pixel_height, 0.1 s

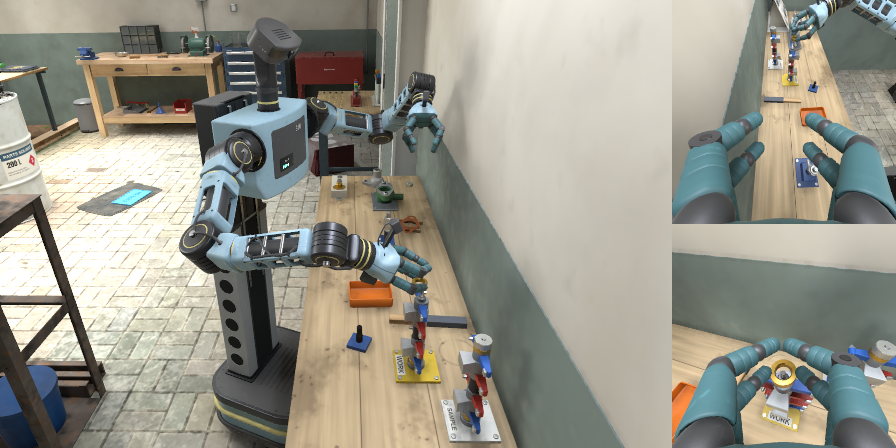R 169 536 798, 85 47 24, 27 -1 -96, 2, tips 19 -11 128, 19 7 126, -19 20 130, -19 -22 131. L 245 418 1279, -6 62 -78, -100 0 7, 43, tips 19 29 131, 19 -30 131, -19 -30 131, -19 30 131. Base. Camera 800, -1 46 89, 100 1 0

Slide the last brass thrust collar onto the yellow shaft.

R421272263500500500499t500500500i500500500m500486495r500516495 L423144381500500500501t500500500i500500500m500499500r500500500 B500500500
